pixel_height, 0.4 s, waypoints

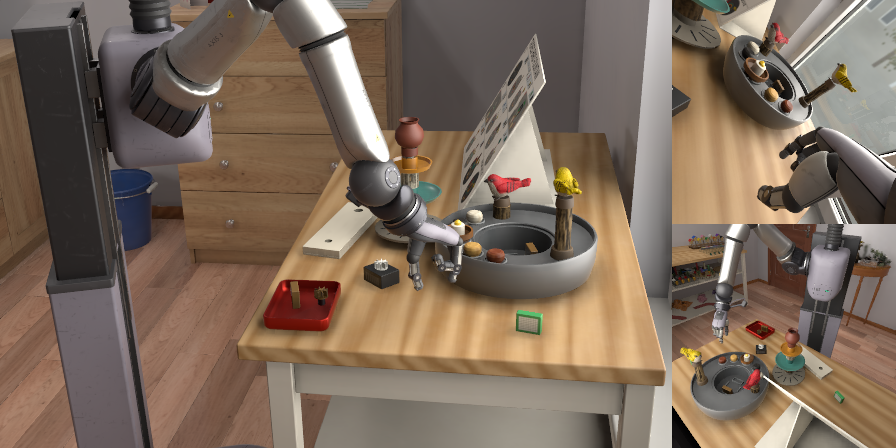R 119 602 1206, 0 100 0, 93 0 36, 26, tips 12 12 104, 13 66 105, 5 36 62, -8 34 55. Base. Camera 672, -2 39 92, 100 5 0

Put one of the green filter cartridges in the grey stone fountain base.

R491281074499555500499t500500500m500500500r500500500 B500500500
